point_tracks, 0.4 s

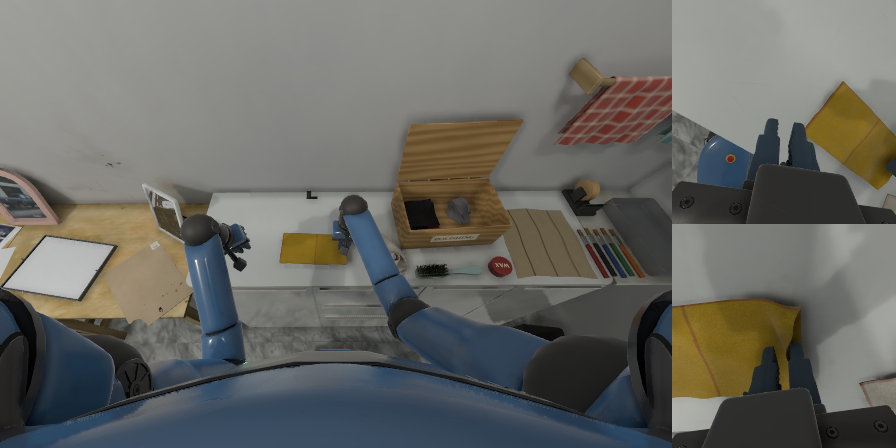R 26 75 900, -10 53 84, 99 5 9, 14. L -283 68 780, 7 24 97, 87 -49 6, 13. Base. Head 0 58. Camera 832, 0 -53 -85
0: (347.2, 226.5, 0.799)
1: (337.6, 244.0, 0.898)
2: (347.1, 244.5, 0.901)
10: (222.4, 238.3, 0.664)
11: (246.9, 242.7, 0.781)
12: (237.2, 248.2, 0.779)
base: (0.000, 0.000, 0.000)
head: (0.002, 1.011)

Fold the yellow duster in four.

0: (351.1, 226.1, 0.796)
1: (341.3, 243.6, 0.896)
2: (350.9, 244.0, 0.899)
10: (222.5, 238.4, 0.664)
11: (246.9, 242.8, 0.781)
12: (237.2, 248.3, 0.780)
